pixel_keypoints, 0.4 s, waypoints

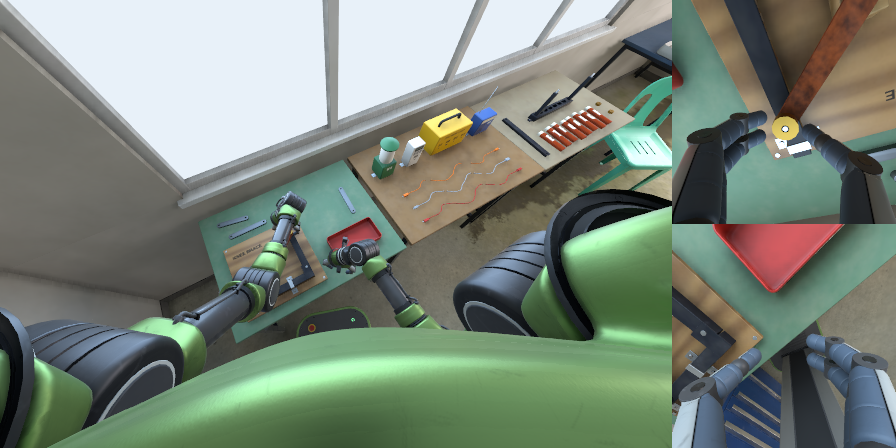R 15 174 891, 0 44 90, 99 13 -6, 49, tips 0 -34 145, 12 33 147, -12 33 147. L -213 31 1017, 6 44 89, -100 6 3, 38, tips 0 29 145, 12 -27 147, -12 -27 146. Base. Camera 1827, 0 -44 -90

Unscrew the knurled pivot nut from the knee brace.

R503550500492562500512565500t500500500i500500501m500500501 L446490503449502511456516490t500500500i500500500m500500500 B500500500
